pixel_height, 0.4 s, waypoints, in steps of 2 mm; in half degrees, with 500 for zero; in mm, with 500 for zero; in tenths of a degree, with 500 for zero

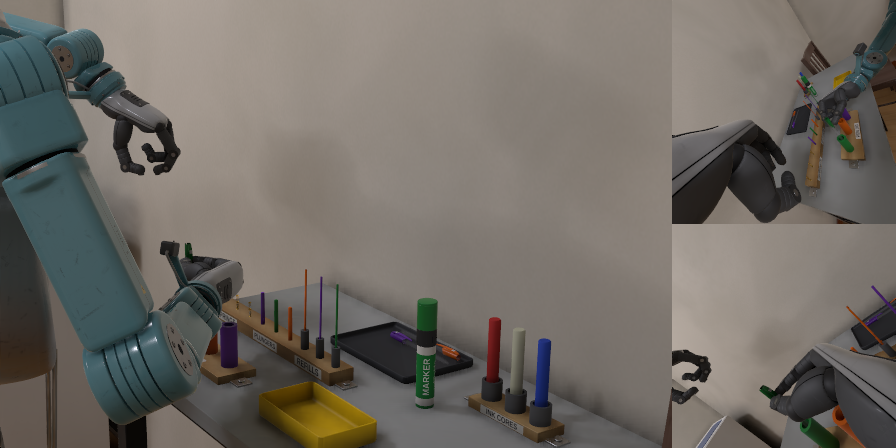R -204 470 1544, -55 -1 84, 83 5 55, 0, tips 15 39 124, 16 55 126, 7 44 65. L -282 375 1683, 10 99 -3, -96 10 24, 5, tips 18 -32 106, 18 -61 108, 6 -44 75. Base. Camera 1384, 0 26 97, 100 -1 0

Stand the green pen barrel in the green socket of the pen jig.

R192263455500500500501t500498500i500502500m500500500 L150176504500500500501t500500500i500500500m500499500 B500500500
